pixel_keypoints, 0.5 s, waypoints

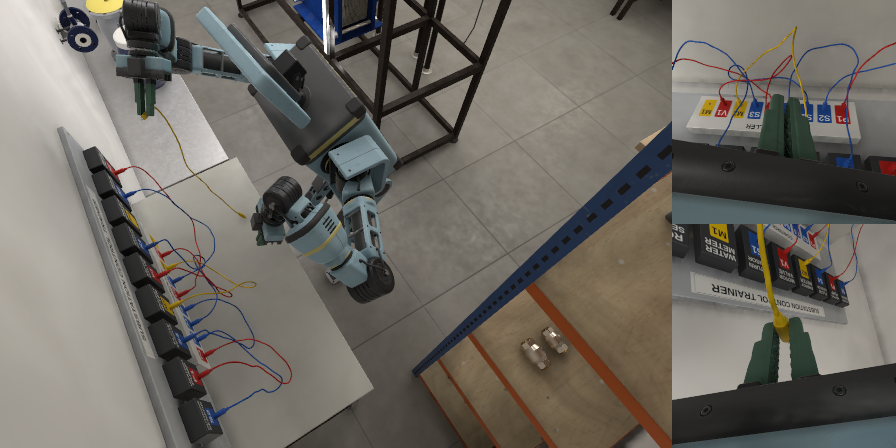R -459 -273 972, -7 97 23, 100 9 -5, 12. L -202 43 1084, -38 52 77, 26 86 -45, 3. Base. Camera 2128, -1 -47 -88

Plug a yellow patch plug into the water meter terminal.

R305241485303320482311322482 L436487500425530498424515501 B500500500
